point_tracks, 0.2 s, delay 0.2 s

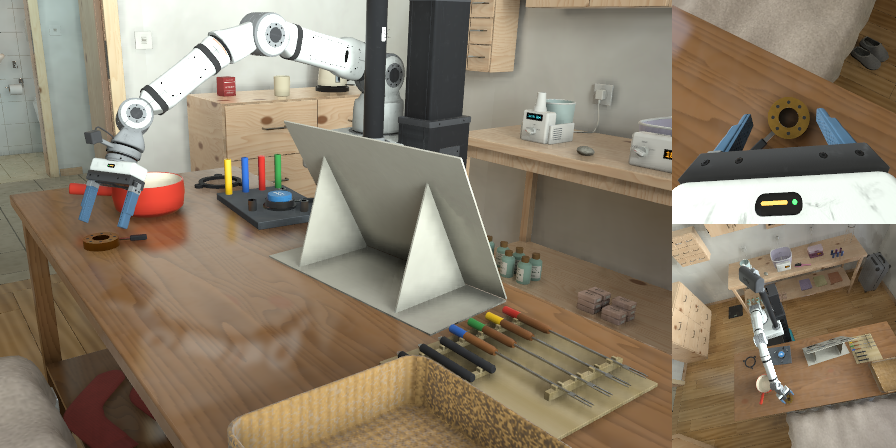R -471 -10 1278, -21 96 -20, -92 -13 36, 90. Base. Camera 449, 1 -95 -31
0: (119.6, 162.6, 1.302)
1: (124.6, 221.5, 1.258)
2: (82.0, 214.6, 1.298)
base: (0.000, 0.000, 0.000)

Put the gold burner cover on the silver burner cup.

0: (116.7, 177.5, 1.305)
1: (121.5, 236.7, 1.262)
2: (79.2, 229.3, 1.302)
